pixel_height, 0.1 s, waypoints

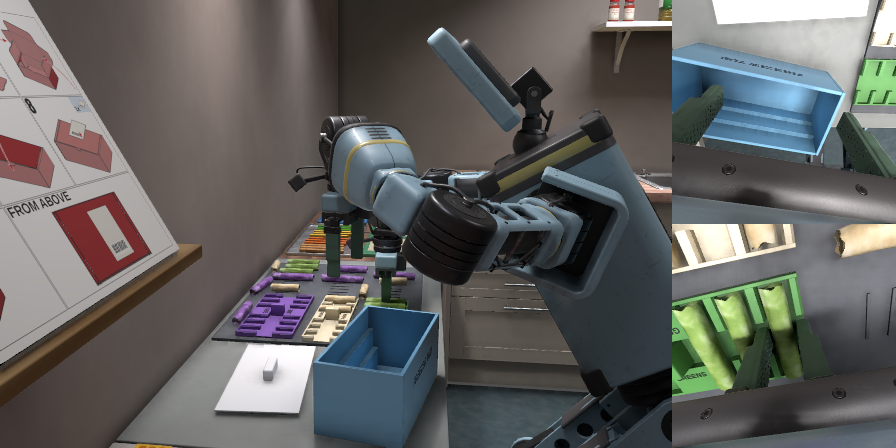R 117 491 1460, 0 100 0, 13 0 99, 25. L 17 289 1069, 0 100 1, 34 0 94, 110. Base. Camera 519, 0 21 98, 100 0 0

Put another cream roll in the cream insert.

R385291046501501499500 L345259230499500500500 B500500500
